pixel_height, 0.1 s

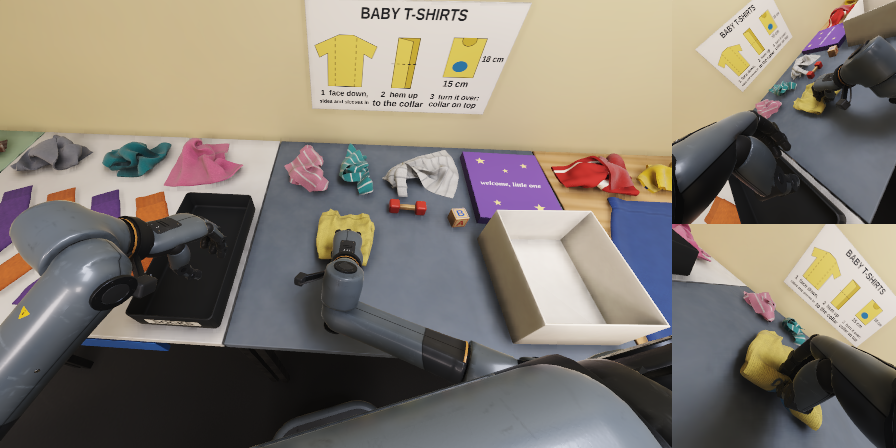R 19 644 398, 6 95 31, 12 -31 94, 0, tips 17 43 120, 25 58 123, 6 58 123, -13 56 121. L -237 461 267, 1 100 0, -47 0 -88, 36, tips 16 -20 124, 26 -72 125, 6 -73 125, -15 -73 121. Base. Head -14 53. Camera 662, 0 79 61, 100 0 0

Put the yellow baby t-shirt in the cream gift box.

R342252016500500500500t504522489i499483493m500491497r500497500 L206260201500500500501t500500500i500501500m500501500r500500500 B500500500
